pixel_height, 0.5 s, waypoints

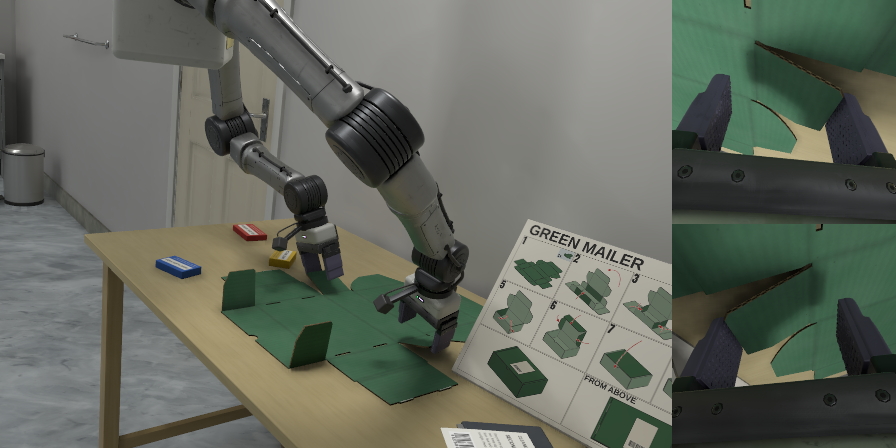R 221 500 1141, 3 94 34, -62 -25 74, 80. L 31 501 1400, 33 94 -7, -52 25 82, 80. Base. Camera 542, 3 27 96, 99 -11 0

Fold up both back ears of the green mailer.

R421320054510507506498 L326265054492493492498 B500500500
